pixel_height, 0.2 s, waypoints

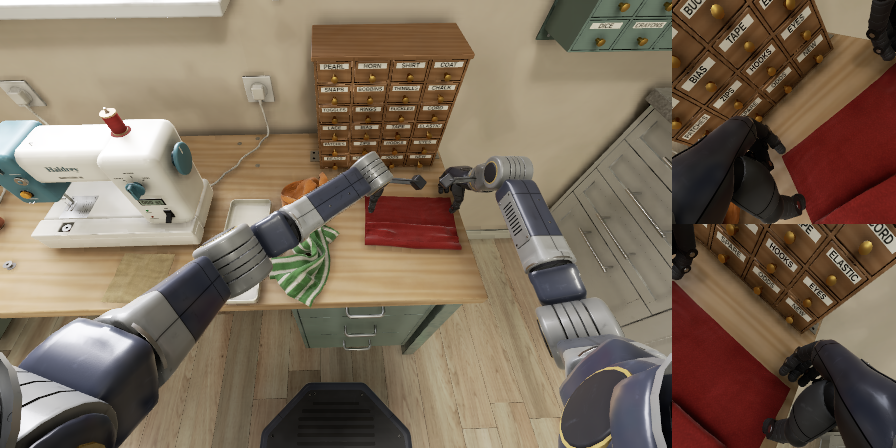R 307 631 522, 0 100 -2, -13 2 99, 55, tips 14 12 125, 21 82 125, 4 82 125, -13 82 122, -28 85 109. L 99 631 523, 0 100 0, -14 0 -99, 36, tips 15 -12 124, 15 -82 125, 6 -43 74, -10 -40 66, -21 -40 59. Base. Head 0 55. Camera 904, 0 82 57, 100 0 0

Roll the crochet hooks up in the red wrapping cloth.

R446200262501502500492t501505500i500496500m500497500r500497500l500498500 L371199262499500500493t500495500i500505500m500500500l500500500 B500500500
